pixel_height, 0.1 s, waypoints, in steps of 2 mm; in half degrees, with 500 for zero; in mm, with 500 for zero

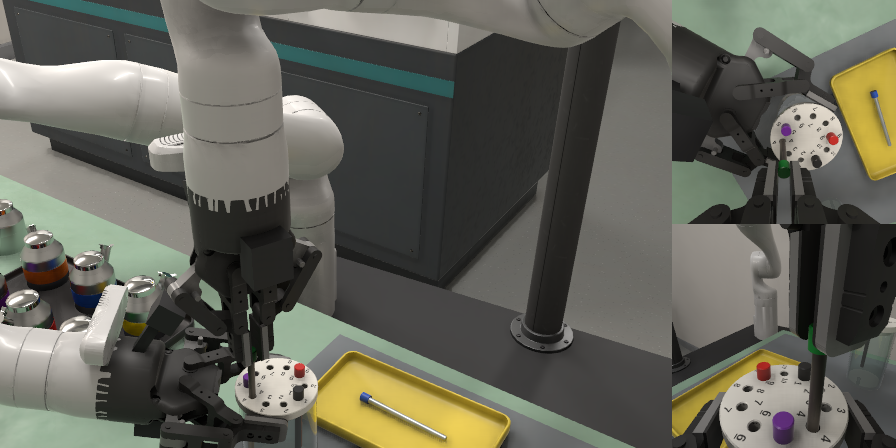R -60 483 505, 99 17 1, 1 -1 -100, 74. L -72 398 488, 0 100 0, 86 0 51, 8. Camera 1431, 0 51 86, 100 0 0

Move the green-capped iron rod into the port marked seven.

R270397473500500500481 L244277546500500500492
